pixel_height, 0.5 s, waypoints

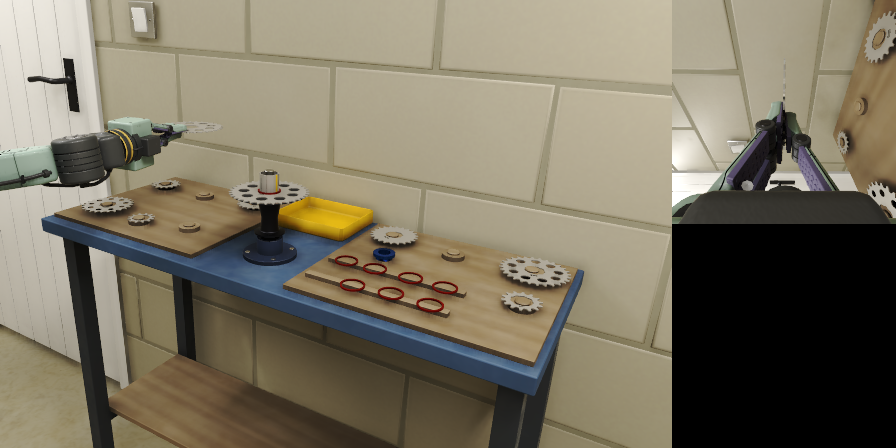R -312 227 1102, 35 0 94, 0 100 0, 1. Base. Camera 424, 1 35 94, 100 -3 0

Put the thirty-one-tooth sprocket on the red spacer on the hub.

R172130198500500500499 B467415500
